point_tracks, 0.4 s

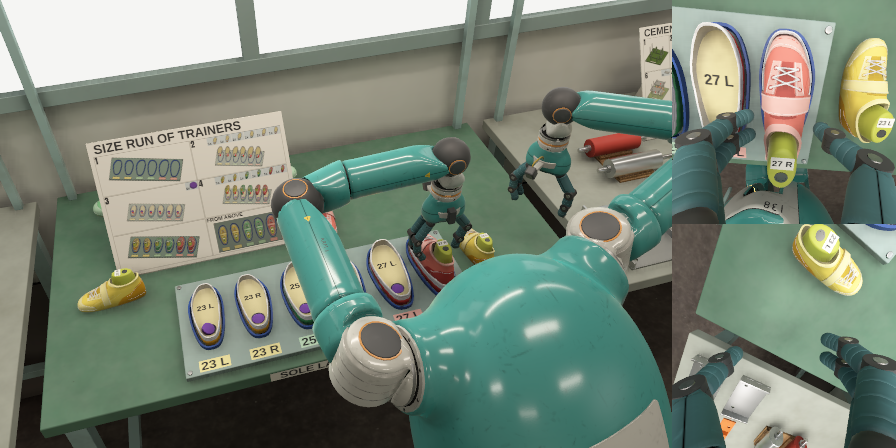R 437 -51 1349, 3 74 67, -77 -42 49, 86, tips 0 -55 146, 12 48 147, -12 48 147. L 214 48 1316, 1 73 68, 95 -21 22, 64, tips 0 41 145, 12 -41 147, -12 -40 147. Base. Camera 1015, -2 -74 -67
0: (548.6, 154.0, 1.268)
1: (560.8, 209.2, 1.323)
2: (515.2, 189.6, 1.375)
3: (0.000, -0.055, 0.146)
4: (0.012, 0.048, 0.147)
5: (-0.012, 0.048, 0.147)
10: (443.0, 202.5, 1.234)
11: (455.0, 241.2, 1.325)
12: (418.1, 250.0, 1.306)
13: (0.000, 0.041, 0.145)
14: (0.012, -0.041, 0.147)
15: (-0.012, -0.040, 0.147)
base: (0.000, 0.000, 0.000)

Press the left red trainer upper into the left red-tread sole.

0: (511.0, 161.3, 1.257)
1: (522.4, 206.7, 1.335)
2: (481.8, 206.3, 1.340)
3: (0.000, -0.042, 0.146)
4: (0.012, 0.040, 0.147)
5: (-0.012, 0.039, 0.147)
10: (422.9, 180.5, 1.236)
11: (439.0, 213.6, 1.342)
12: (401.5, 239.7, 1.285)
13: (0.000, 0.058, 0.145)
14: (0.012, -0.058, 0.146)
15: (-0.012, -0.058, 0.147)
